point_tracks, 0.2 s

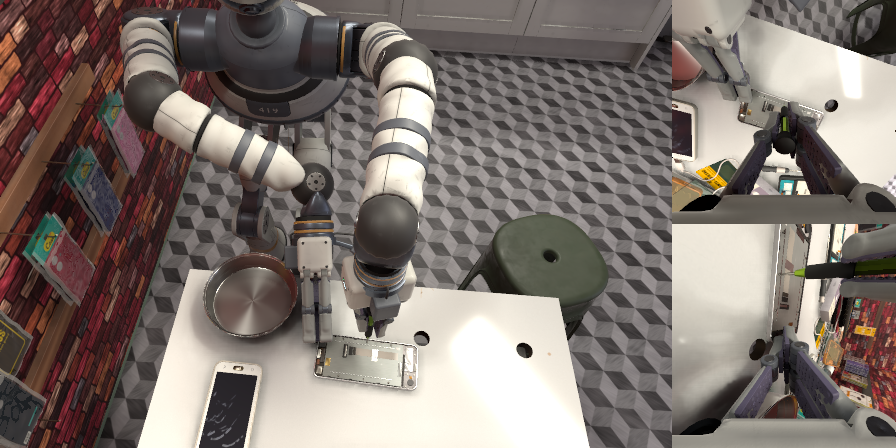R -29 168 769, 4 100 -4, 5 -4 -100, 0. L 49 139 713, -2 59 81, 98 -15 14, 10. Camera 745, 2 -59 -81
0: (313.7, 253.6, 0.773)
1: (316.3, 329.4, 0.779)
2: (316.5, 331.6, 0.759)
10: (376.6, 277.7, 0.616)
11: (379.2, 317.2, 0.715)
12: (359.1, 321.0, 0.711)

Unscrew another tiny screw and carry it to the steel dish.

0: (313.8, 255.0, 0.775)
1: (316.3, 330.3, 0.782)
2: (316.5, 332.8, 0.762)
10: (376.3, 280.5, 0.618)
11: (374.0, 316.6, 0.720)
12: (363.8, 325.0, 0.712)
